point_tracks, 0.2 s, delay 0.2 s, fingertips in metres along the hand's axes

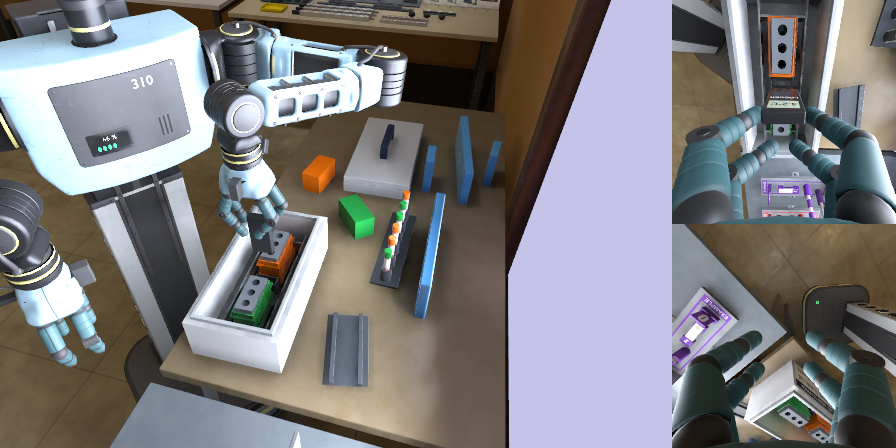R -363 159 642, 0 74 67, -55 -56 62, 41, tips 19 -29 131, 19 29 131, -19 29 131, -19 -29 131. L -141 2 786, 1 75 67, 97 14 -18, 35, tips 19 25 131, 19 -26 131, -19 -13 128, -19 13 128. Base. Camera 735, 0 -75 -66
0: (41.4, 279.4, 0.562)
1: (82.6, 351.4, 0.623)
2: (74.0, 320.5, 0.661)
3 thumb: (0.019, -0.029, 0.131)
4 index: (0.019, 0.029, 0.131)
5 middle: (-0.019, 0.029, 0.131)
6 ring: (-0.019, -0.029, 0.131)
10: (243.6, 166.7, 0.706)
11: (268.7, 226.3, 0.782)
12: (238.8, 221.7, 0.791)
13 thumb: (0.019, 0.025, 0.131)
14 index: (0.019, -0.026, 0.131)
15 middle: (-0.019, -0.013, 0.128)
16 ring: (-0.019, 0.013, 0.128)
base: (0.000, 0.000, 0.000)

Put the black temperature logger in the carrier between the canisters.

0: (42.0, 278.8, 0.562)
1: (83.0, 350.9, 0.623)
2: (74.4, 320.0, 0.661)
10: (242.3, 173.3, 0.715)
11: (262.4, 231.6, 0.790)
12: (241.1, 227.9, 0.797)
13 thumb: (0.019, 0.016, 0.129)
14 index: (0.019, -0.011, 0.127)
15 middle: (-0.019, -0.012, 0.128)
16 ring: (-0.019, 0.012, 0.128)
